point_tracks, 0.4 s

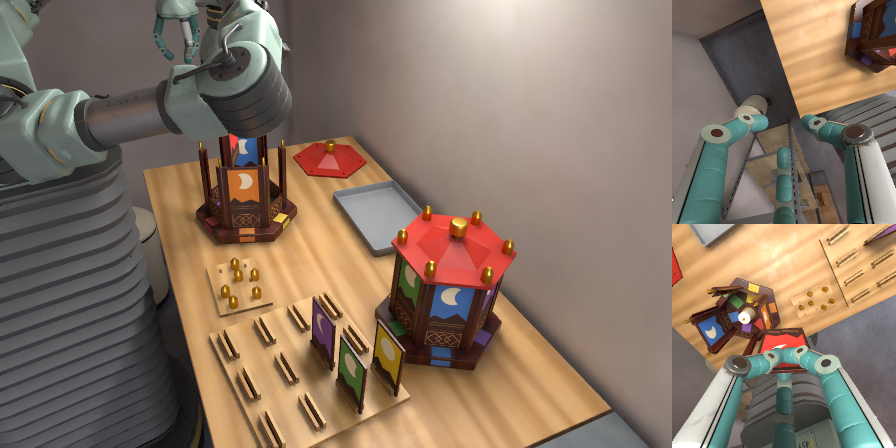R -185 -198 920, -6 81 58, -57 45 -69, 0, tips 0 -7 146, 6 2 145, -9 5 147. L -367 -407 1243, -4 80 60, 55 52 -66, 43, tips 0 30 147, 25 -15 147, -25 -15 147. Base. Camera 713, 4 -80 -60
0: (226.5, 42.9, 0.851)
1: (234.8, 109.8, 0.927)
2: (226.8, 113.2, 0.913)
3: (0.000, -0.007, 0.146)
4: (0.006, 0.002, 0.145)
5: (-0.009, 0.005, 0.147)
10: (175.0, 0.4, 1.172)
11: (186.8, 57.3, 1.223)
12: (177.4, 49.3, 1.264)
13: (0.000, 0.030, 0.147)
14: (0.025, -0.015, 0.147)
15: (-0.025, -0.015, 0.147)
base: (0.000, 0.000, 0.000)

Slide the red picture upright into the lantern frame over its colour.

0: (203.0, 27.5, 0.892)
1: (211.3, 90.3, 0.977)
2: (205.5, 98.5, 0.944)
3: (0.000, 0.013, 0.133)
4: (-0.018, -0.010, 0.127)
5: (0.019, -0.012, 0.125)
10: (175.0, 0.4, 1.172)
11: (186.9, 57.3, 1.223)
12: (177.4, 49.3, 1.264)
14: (0.026, -0.015, 0.147)
15: (-0.026, -0.015, 0.147)
